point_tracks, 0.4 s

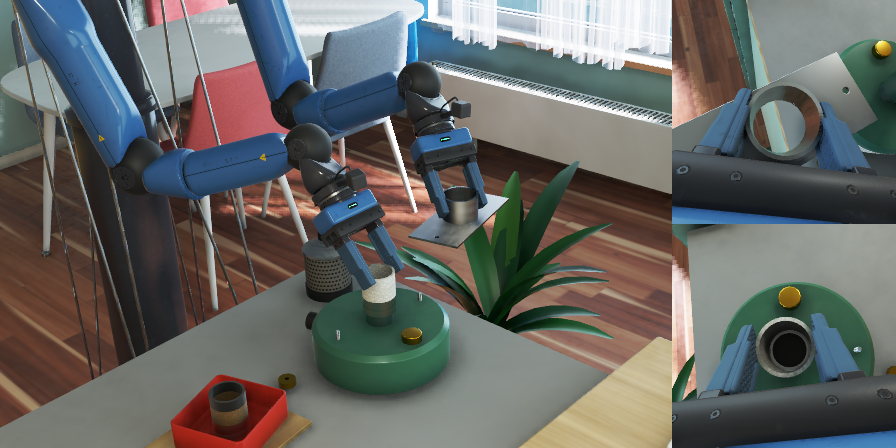R 67 74 1532, 50 86 -12, -73 35 -58, 50. L 206 -32 1656, 29 92 -25, -93 22 -28, 59. Base. Camera 912, -7 -89 -45
0: (340.0, 203.9, 1.546)
1: (395.6, 263.0, 1.552)
2: (362.8, 280.4, 1.511)
10: (437.3, 137.4, 1.686)
11: (438.6, 208.4, 1.645)
12: (481.9, 198.2, 1.668)
base: (0.000, 0.000, 0.000)

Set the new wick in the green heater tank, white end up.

0: (340.2, 209.9, 1.551)
1: (393.4, 270.1, 1.554)
2: (365.3, 285.1, 1.519)
10: (437.1, 136.9, 1.686)
11: (441.3, 207.3, 1.647)
12: (479.0, 198.4, 1.666)
